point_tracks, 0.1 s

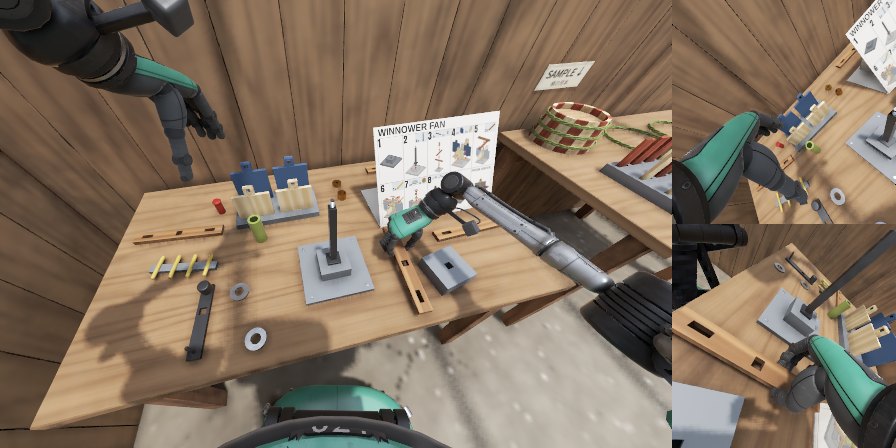R 176 70 629, 1 66 75, -98 16 -13, 30, tips 15 23 124, 23 69 126, 6 69 125, -10 41 57, -21 41 52. L -208 -116 350, 0 66 75, -1 75 -66, 96, tips 15 12 123, 21 -106 124, 4 -106 125, -12 -107 122, -28 -104 102. Base. Head 1 42. Camera 560, 0 -66 -75
0: (407.9, 219.4, 0.538)
1: (406.1, 246.5, 0.632)
2: (389.2, 249.6, 0.625)
3: (0.015, 0.023, 0.124)
4: (0.023, 0.069, 0.126)
5: (0.006, 0.069, 0.125)
6: (-0.010, 0.041, 0.057)
7: (-0.021, 0.041, 0.052)
10: (155.1, 55.2, 0.260)
11: (184.7, 171.2, 0.312)
12: (215.3, 131.3, 0.389)
13: (0.015, 0.012, 0.123)
14: (0.021, -0.106, 0.124)
15: (0.004, -0.106, 0.125)
16: (-0.012, -0.107, 0.122)
17: (-0.028, -0.104, 0.102)
base: (0.000, 0.000, 0.000)
head: (0.015, 0.737)

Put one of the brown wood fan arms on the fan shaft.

0: (412.6, 210.5, 0.503)
1: (407.6, 241.9, 0.594)
2: (394.5, 242.6, 0.592)
3: (0.018, 0.053, 0.114)
4: (0.022, 0.053, 0.120)
5: (0.005, 0.055, 0.119)
6: (-0.010, 0.042, 0.056)
7: (-0.021, 0.041, 0.051)
10: (154.9, 55.1, 0.260)
11: (184.6, 171.3, 0.312)
12: (215.3, 131.3, 0.388)
